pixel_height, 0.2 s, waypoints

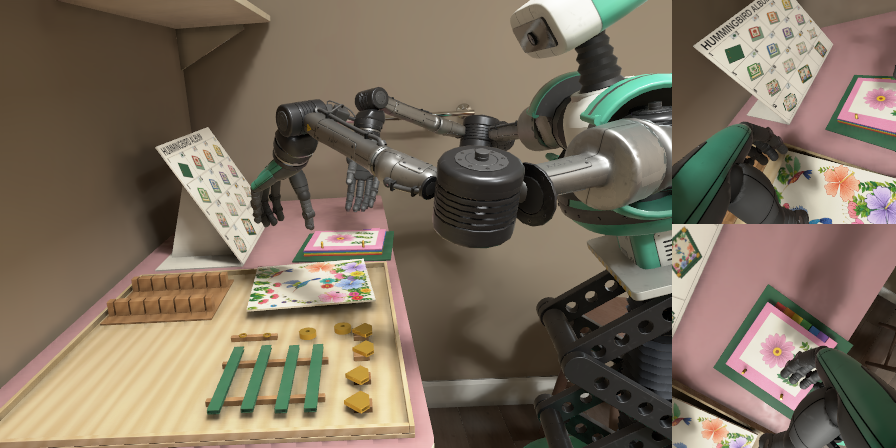R 15 258 1216, -24 56 -79, 0 81 58, 70, tips 15 5 124, 21 89 126, 4 90 126, -13 90 122, -28 91 109. L -95 249 986, 13 98 16, 72 1 -69, 69, tips 15 -4 124, 21 -89 125, 4 -89 126, -13 -90 121, -28 -91 108. Base. Camera 385, -2 26 97, 100 7 0

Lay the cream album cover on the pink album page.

R337197127509496494501t500500500i500500500m500500500r500500500l500501500 L285226135500498500500t500500500i500500500m500500500r500500500l500500500 B500500500
